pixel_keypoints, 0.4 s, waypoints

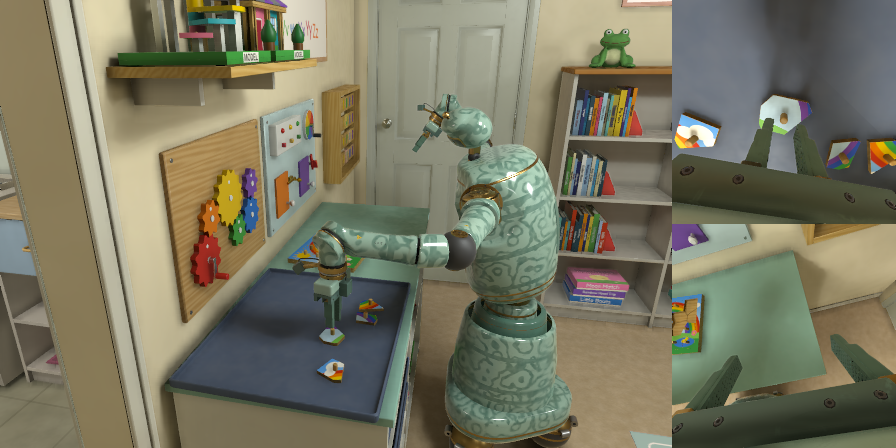R 338 -325 2002, -53 74 42, 25 -34 91, 110. L -7 234 1184, 1 94 34, 43 -31 85, 26. Base. Camera 686, -1 -94 -34

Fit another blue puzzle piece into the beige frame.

R597347500 L496591509500649509492662509 B500500500
